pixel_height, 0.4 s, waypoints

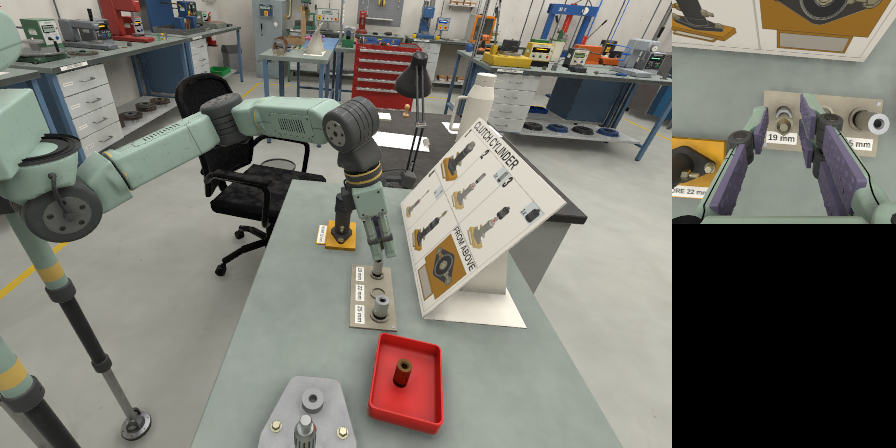R 116 397 537, 33 94 0, 1 0 -100, 30. Camera 485, 4 55 83, 100 -6 0

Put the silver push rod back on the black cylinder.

R381243088500500500470
